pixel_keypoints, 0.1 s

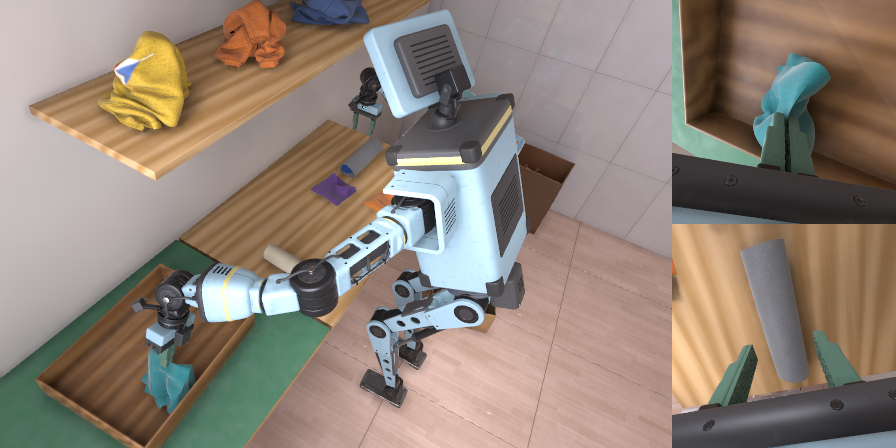R 105 -373 1816, -10 71 70, -85 -42 30, 59. L -407 327 1106, -26 87 41, 39 -30 87, 2. Base. Camera 1149, 10 -71 -69

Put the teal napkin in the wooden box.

R530317500 L339642514339695517330704512 B500500500
